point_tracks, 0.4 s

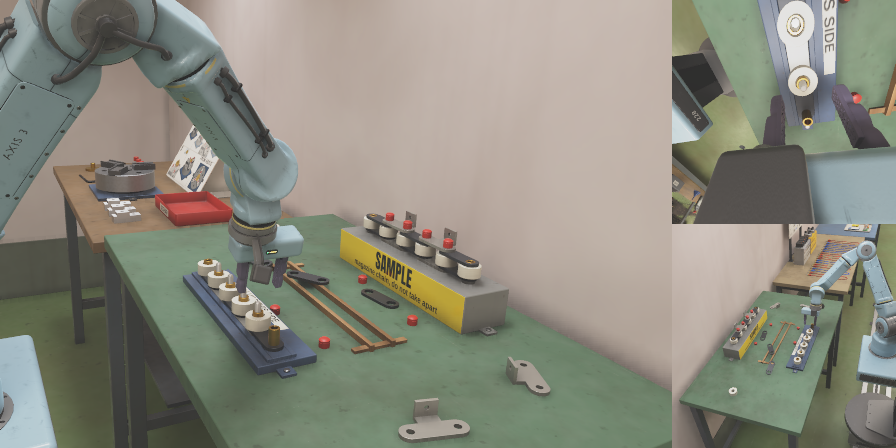R -138 90 930, -19 85 50, 87 -9 48, 48. Base. Camera 454, 5 -96 -28
0: (253.6, 215.0, 0.870)
1: (222.8, 285.4, 0.914)
2: (265.0, 279.4, 0.946)
base: (0.000, 0.000, 0.000)

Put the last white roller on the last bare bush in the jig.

0: (254.7, 211.4, 0.869)
1: (223.6, 282.0, 0.913)
2: (265.8, 276.1, 0.945)
